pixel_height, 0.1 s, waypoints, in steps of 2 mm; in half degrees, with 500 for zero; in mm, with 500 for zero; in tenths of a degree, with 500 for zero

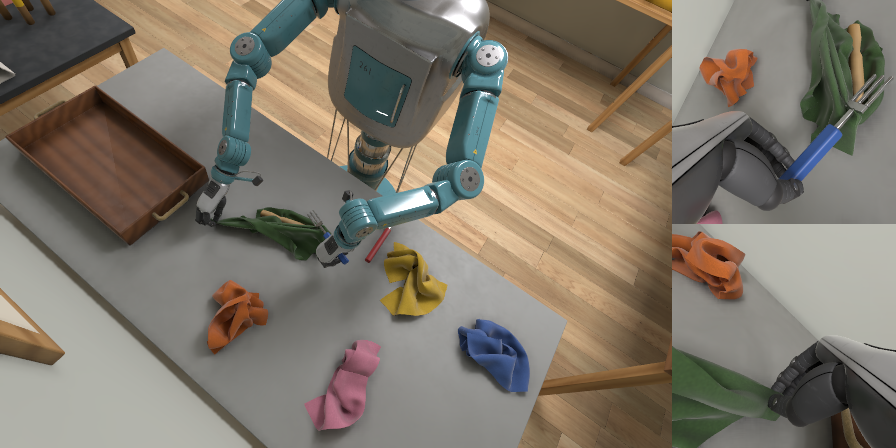R -243 963 514, -8 99 -11, -59 -14 -79, 0, tips 17 42 123, 21 56 124, 5 57 124. L 117 896 393, 41 89 19, 81 -45 38, 12, tips 15 -32 124, 20 -60 126, 4 -58 125. Base. Camera 1792, 10 87 48, 99 -12 0

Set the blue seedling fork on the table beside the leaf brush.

R213219414500500500501t500505498i500495498m500499500 L341251451509499483488t496482494i500513495m500507497 B500499500
